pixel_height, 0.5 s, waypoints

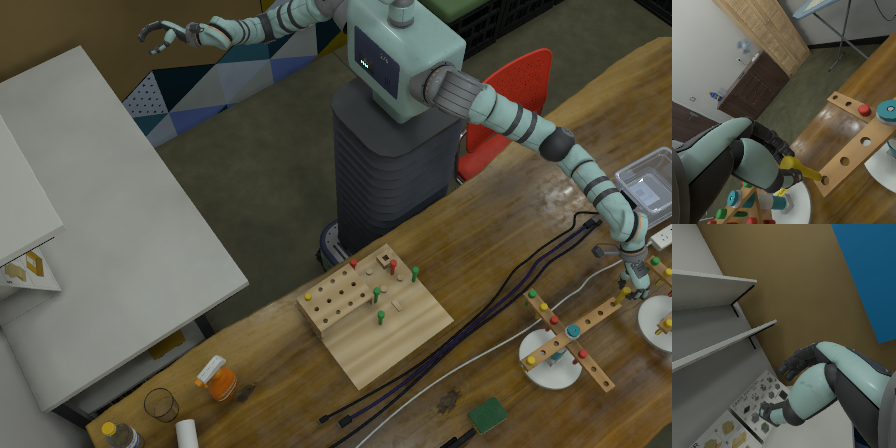R -549 1228 1283, -81 22 -55, -59 -15 80, 42, tips 13 12 104, 18 67 105, 3 67 105. L 696 1490 651, 0 100 0, -52 -1 85, 14, tips 12 -25 105, 17 -51 105, 3 -51 105. Base. Camera 1809, -2 87 50, 100 3 0

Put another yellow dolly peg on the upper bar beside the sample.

R146043580500500500501i500500500m500500500 L625290315500500499486t501490497i500507498m500504499 B500500500
